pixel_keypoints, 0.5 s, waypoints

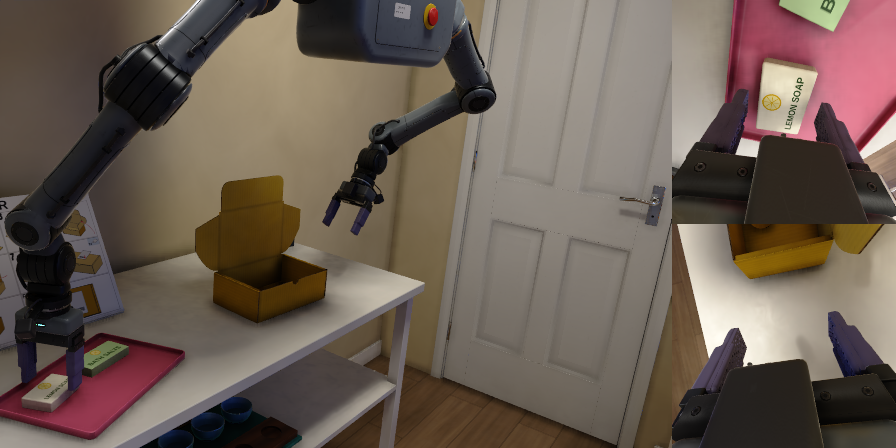R 14 4 1695, -43 88 -21, -77 -24 59, 90. L -484 260 1040, -9 96 27, 98 13 -12, 73. Base. Camera 610, 9 -96 -26

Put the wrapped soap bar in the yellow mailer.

R522445500520508500489494500 L216650507231750509203742504 B500500500
